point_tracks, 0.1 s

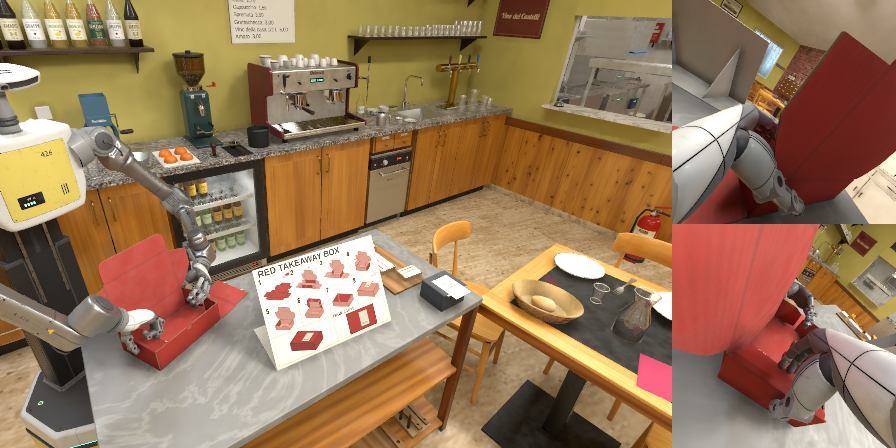R -558 344 1121, -2 87 50, 45 -44 78, 49, tips 13 18 134, 26 83 135, 7 85 136, -11 43 72. L -516 241 1285, -46 64 -62, -84 -8 54, 95, tips 9 6 133, 25 -103 136, 7 -106 135, -8 -107 131. Base. Camera 1723, 3 -87 -49
0: (134.4, 309.7, 1.062)
1: (134.0, 348.9, 1.094)
2: (153.8, 332.9, 1.148)
3: (0.013, 0.018, 0.134)
4: (0.026, 0.083, 0.135)
5: (0.007, 0.085, 0.136)
6: (-0.011, 0.043, 0.072)
10: (204.8, 269.5, 1.359)
11: (170.4, 292.0, 1.316)
12: (191.8, 298.3, 1.254)
13: (0.009, 0.006, 0.133)
14: (0.025, -0.103, 0.136)
15: (0.007, -0.106, 0.135)
16: (-0.008, -0.107, 0.131)
base: (0.000, 0.000, 0.000)

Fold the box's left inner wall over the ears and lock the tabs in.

0: (135.2, 309.9, 1.064)
1: (134.2, 349.3, 1.095)
2: (153.9, 333.6, 1.149)
4: (0.026, 0.083, 0.136)
5: (0.007, 0.083, 0.136)
6: (-0.011, 0.044, 0.072)
10: (205.3, 270.2, 1.361)
11: (173.2, 293.1, 1.309)
12: (189.3, 298.2, 1.263)
13: (0.009, -0.013, 0.136)
14: (0.024, -0.093, 0.138)
15: (0.006, -0.100, 0.136)
16: (-0.011, -0.108, 0.131)
